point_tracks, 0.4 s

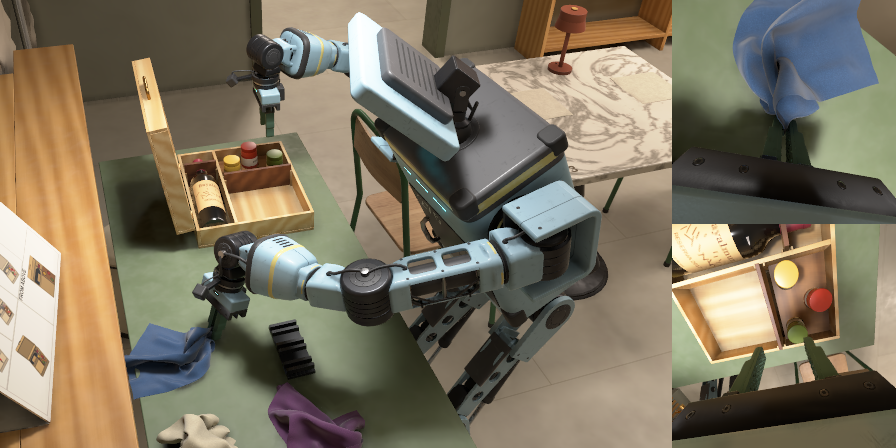R -180 -256 1925, -3 79 62, -30 -60 75, 54. L -262 232 1586, -29 86 41, -65 -49 58, 7. Base. Camera 1192, 3 -78 -62
0: (264.9, 83.6, 1.851)
1: (269.3, 132.3, 1.897)
2: (262.9, 118.2, 1.952)
10: (226.0, 284.7, 1.536)
11: (209.8, 327.3, 1.594)
12: (216.7, 334.7, 1.578)
base: (0.000, 0.000, 0.000)

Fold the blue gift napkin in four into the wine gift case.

0: (264.8, 83.6, 1.851)
1: (269.2, 132.3, 1.897)
2: (262.8, 118.2, 1.952)
10: (226.3, 286.7, 1.536)
11: (210.7, 330.0, 1.592)
12: (216.2, 335.8, 1.579)
